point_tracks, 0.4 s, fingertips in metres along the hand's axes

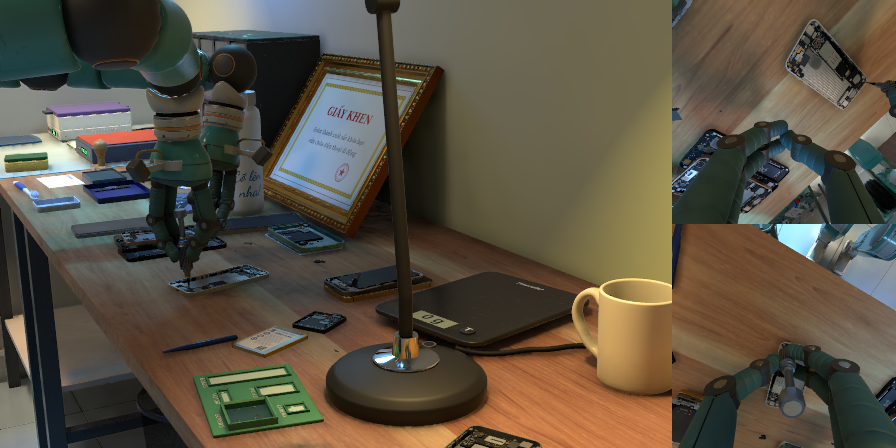R -195 32 1210, 3 97 25, -83 -11 55, 4, tips 0 -11 145, 12 10 146, -12 11 145. L -194 3 1367, -18 98 1, -34 -6 -94, 0, tips 0 4 144, 12 -4 146, -12 -5 146. Base. Camera 391, -2 -97 -25
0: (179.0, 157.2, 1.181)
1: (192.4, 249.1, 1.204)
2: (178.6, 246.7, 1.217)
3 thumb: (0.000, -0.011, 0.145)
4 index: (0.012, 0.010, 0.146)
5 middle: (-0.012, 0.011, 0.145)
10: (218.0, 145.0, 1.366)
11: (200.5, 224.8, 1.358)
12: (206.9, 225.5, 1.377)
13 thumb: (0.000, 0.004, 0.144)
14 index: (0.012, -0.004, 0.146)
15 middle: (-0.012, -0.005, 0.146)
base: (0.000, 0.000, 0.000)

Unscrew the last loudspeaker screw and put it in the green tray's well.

0: (178.3, 157.7, 1.182)
1: (190.5, 249.3, 1.206)
2: (179.1, 247.3, 1.217)
3 thumb: (0.000, 0.010, 0.134)
4 index: (0.012, -0.006, 0.138)
5 middle: (-0.012, -0.005, 0.137)
10: (217.9, 144.8, 1.366)
11: (200.5, 224.6, 1.358)
12: (206.9, 225.3, 1.377)
13 thumb: (0.000, 0.003, 0.144)
14 index: (0.012, -0.002, 0.146)
15 middle: (-0.012, -0.004, 0.145)
